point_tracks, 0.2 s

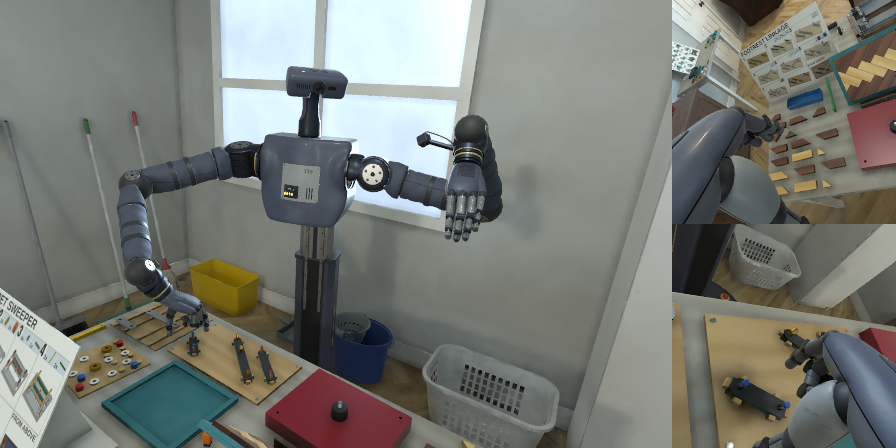R -417 299 1116, -4 95 30, 95 -5 31, 56, tips 15 -2 124, 15 94 125, 6 43 74, -10 40 66, -21 39 60. L 249 4 852, -6 95 30, 27 -28 92, 96, tips 15 12 123, 21 -106 124, 4 -106 125, -13 -107 122, -28 -104 102. Base. Camera 718, 6 -95 -30
0: (184.6, 290.3, 1.080)
1: (173.2, 330.4, 1.104)
2: (201.7, 326.8, 1.127)
3: (0.015, -0.002, 0.124)
4: (0.015, 0.094, 0.125)
5: (0.006, 0.043, 0.074)
6: (-0.010, 0.040, 0.066)
7: (-0.021, 0.039, 0.060)
10: (459.1, 169.8, 0.816)
11: (450.3, 217.8, 0.906)
12: (450.6, 233.1, 0.799)
13: (0.015, 0.012, 0.123)
14: (0.021, -0.106, 0.124)
15: (0.004, -0.106, 0.125)
16: (-0.013, -0.107, 0.122)
17: (-0.028, -0.104, 0.102)
base: (0.000, 0.000, 0.000)

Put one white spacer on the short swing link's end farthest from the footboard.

0: (179.2, 291.0, 1.075)
1: (170.8, 330.1, 1.105)
2: (193.8, 328.9, 1.116)
3: (0.015, 0.008, 0.117)
4: (0.015, 0.082, 0.113)
5: (0.006, 0.044, 0.075)
6: (-0.010, 0.040, 0.065)
10: (459.0, 169.7, 0.816)
11: (450.2, 217.7, 0.906)
12: (450.4, 232.9, 0.799)
